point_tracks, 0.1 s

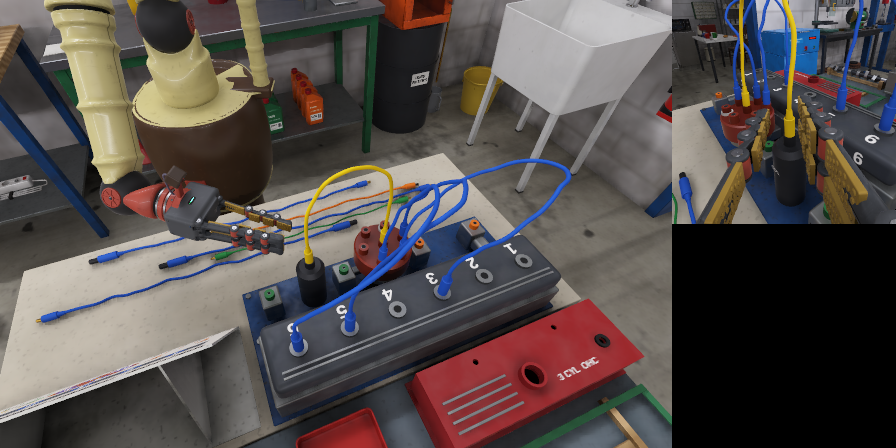R -103 15 607, 96 26 -6, -24 73 -64, 30. Base. Camera 659, -2 -65 -76
0: (209.8, 214.1, 0.615)
1: (280.2, 221.3, 0.623)
2: (270.2, 243.0, 0.591)
base: (0.000, 0.000, 0.000)

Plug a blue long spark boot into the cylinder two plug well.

0: (196.7, 198.4, 0.578)
1: (271.2, 204.7, 0.620)
2: (266.9, 226.1, 0.587)
